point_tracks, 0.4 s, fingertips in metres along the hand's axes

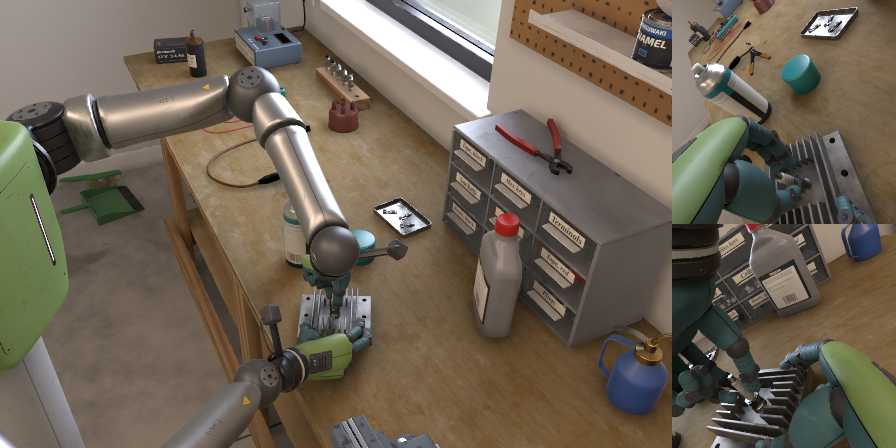R -5 181 1173, 4 -23 97, 100 2 -4, 79, tips 15 1 124, 24 95 126, 7 95 125, -10 43 56, -22 42 51. L -1 132 1191, 1 80 60, 15 59 -79, 16, tips 15 -31 124, 24 -62 125, 6 -62 125, -10 -41 66, -21 -39 60. Camera 887, -1 -80 -60
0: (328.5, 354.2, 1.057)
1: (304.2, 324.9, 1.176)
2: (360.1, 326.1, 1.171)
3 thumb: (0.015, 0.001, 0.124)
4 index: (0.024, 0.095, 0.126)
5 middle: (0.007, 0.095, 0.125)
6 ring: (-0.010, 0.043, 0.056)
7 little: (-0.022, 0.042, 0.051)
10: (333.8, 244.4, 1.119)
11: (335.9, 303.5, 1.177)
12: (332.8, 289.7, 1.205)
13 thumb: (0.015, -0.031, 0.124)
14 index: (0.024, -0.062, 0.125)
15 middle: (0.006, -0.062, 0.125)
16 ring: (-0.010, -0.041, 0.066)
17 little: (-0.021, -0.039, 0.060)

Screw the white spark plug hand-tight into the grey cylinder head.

0: (328.5, 354.2, 1.057)
1: (308.4, 325.1, 1.175)
2: (355.8, 326.1, 1.172)
3 thumb: (0.015, 0.012, 0.125)
4 index: (0.023, 0.089, 0.126)
5 middle: (0.006, 0.090, 0.125)
6 ring: (-0.011, 0.043, 0.056)
10: (334.2, 244.4, 1.119)
11: (335.7, 302.0, 1.180)
12: (333.2, 291.2, 1.202)
13 thumb: (0.015, -0.035, 0.124)
14 index: (0.024, -0.058, 0.125)
15 middle: (0.006, -0.057, 0.125)
